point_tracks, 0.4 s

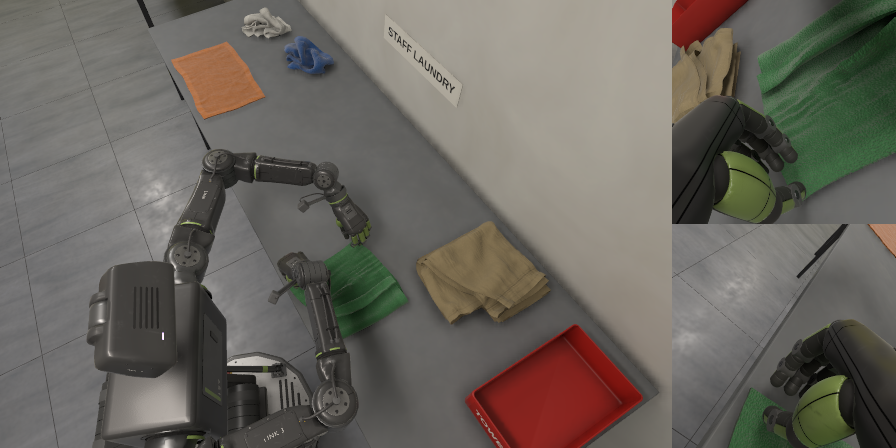R -124 163 1220, 3 53 85, -59 -67 44, 17, tips 15 31 124, 21 63 125, 4 63 125, -12 64 122, -28 66 109. L 44 46 1285, 7 54 84, -65 -61 45, 17, tips 15 -31 125, 21 -63 125, 4 -63 126, -13 -63 122, -28 -65 109. Base. Camera 1166, -4 -53 -85
0: (286.0, 260.7, 1.118)
1: (295.2, 284.5, 1.212)
2: (288.0, 275.1, 1.228)
3: (0.015, 0.031, 0.124)
4: (0.021, 0.063, 0.125)
5: (0.004, 0.063, 0.125)
6: (-0.012, 0.064, 0.122)
7: (-0.028, 0.066, 0.109)
10: (347.6, 216.1, 1.184)
11: (345.5, 234.5, 1.293)
12: (353.7, 242.2, 1.276)
13: (0.015, -0.031, 0.125)
14: (0.021, -0.063, 0.125)
15: (0.004, -0.063, 0.126)
16: (-0.013, -0.063, 0.122)
17: (-0.028, -0.065, 0.109)
base: (0.000, 0.000, 0.000)

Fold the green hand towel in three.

0: (288.0, 262.7, 1.128)
1: (296.9, 286.1, 1.221)
2: (289.8, 276.7, 1.238)
4: (0.021, 0.062, 0.125)
5: (0.004, 0.064, 0.125)
10: (348.2, 218.9, 1.193)
11: (346.0, 236.9, 1.302)
12: (354.2, 244.6, 1.285)
13: (0.015, -0.031, 0.124)
15: (0.004, -0.064, 0.125)
17: (-0.027, -0.065, 0.109)
